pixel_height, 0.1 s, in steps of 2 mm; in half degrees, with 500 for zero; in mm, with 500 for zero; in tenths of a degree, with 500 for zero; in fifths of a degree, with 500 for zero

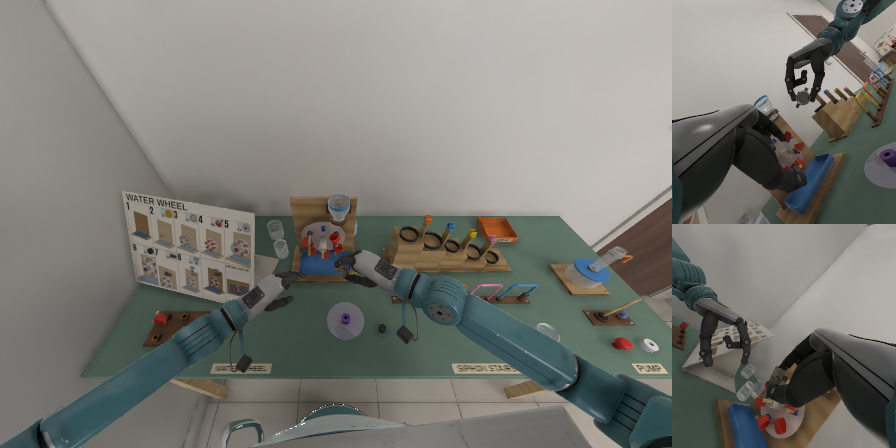R 18 464 294, -58 71 39, -59 -70 39, 13, tips 15 26 125, 16 65 126, 7 44 63. L -102 523 280, 49 70 51, -49 71 -51, 37, tips 15 -11 125, 15 -82 125, 7 -44 74. Base. Head -6 46. Camera 1446, 0 72 69, 100 0 0

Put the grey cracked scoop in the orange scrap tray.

R343269491500500500487t501517496i502483495m500500500 L295286461500500500500t500500500i500500500m500500499 B508445538
